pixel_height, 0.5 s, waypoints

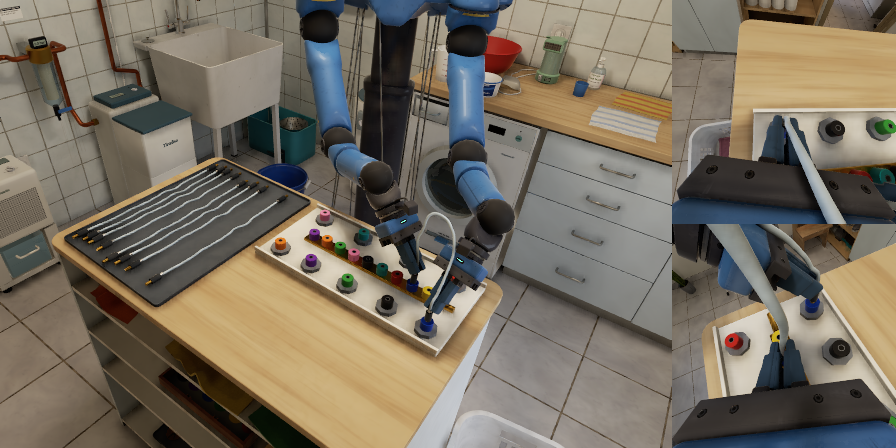R 219 731 831, 44 71 -54, -78 0 -63, 8. L 242 735 716, -52 72 -45, -67 -1 74, 9. Base. Camera 820, 3 60 80, 100 -5 0

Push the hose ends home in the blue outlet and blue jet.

R415269082501500500501 L430308082499500500515 B501500499
